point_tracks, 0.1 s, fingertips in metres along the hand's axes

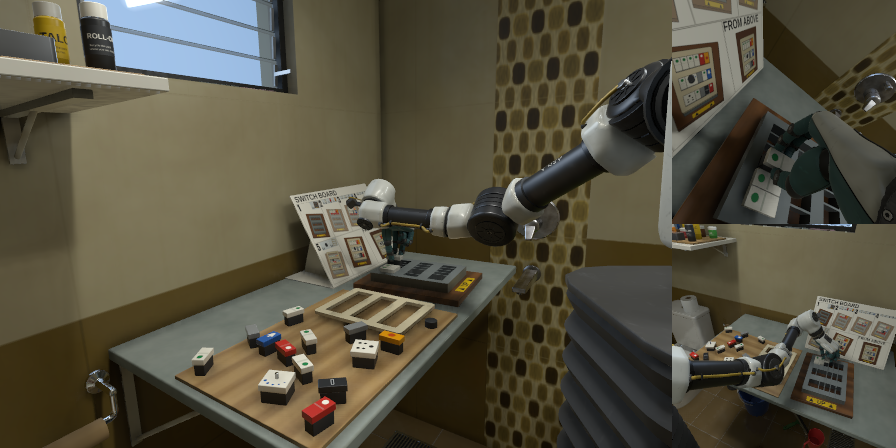R 173 92 1171, 6 97 23, 58 -22 78, 17, tips 15 30 124, 24 62 125, 6 63 125, -10 43 56, -22 41 51. Base. Camera 393, -4 -98 -18
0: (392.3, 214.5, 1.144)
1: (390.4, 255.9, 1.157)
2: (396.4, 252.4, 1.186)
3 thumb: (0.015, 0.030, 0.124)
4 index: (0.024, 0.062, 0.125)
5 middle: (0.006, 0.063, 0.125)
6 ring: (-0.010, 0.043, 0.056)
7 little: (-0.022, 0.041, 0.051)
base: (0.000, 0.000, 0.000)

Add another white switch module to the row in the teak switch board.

0: (392.3, 214.4, 1.144)
1: (391.6, 255.2, 1.162)
2: (395.2, 253.0, 1.180)
3 thumb: (0.017, 0.050, 0.117)
4 index: (0.022, 0.051, 0.121)
5 middle: (0.005, 0.053, 0.121)
7 little: (-0.021, 0.041, 0.052)
base: (0.000, 0.000, -0.001)
